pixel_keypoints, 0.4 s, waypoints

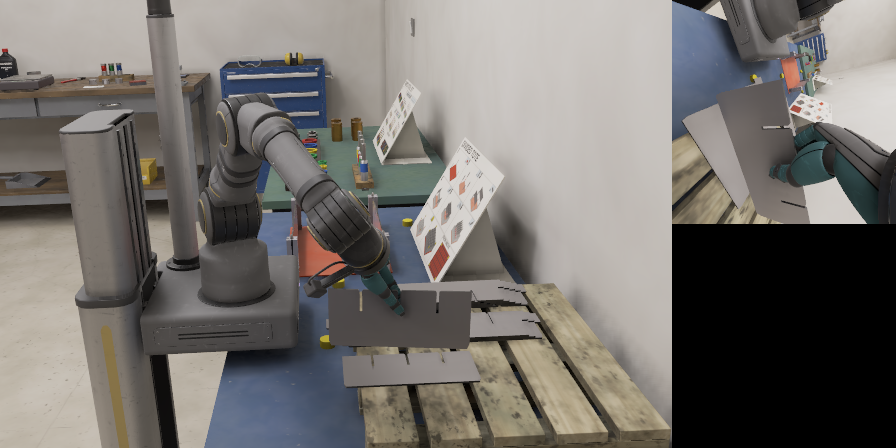R 90 119 1010, 53 80 28, -3 -32 95, 0, tips 13 35 105, 20 46 105, 6 45 106. Base. Camera 1444, -3 -95 -32

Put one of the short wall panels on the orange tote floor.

R519514497561618501560608501t500514495i498493497m499492496 B500500500
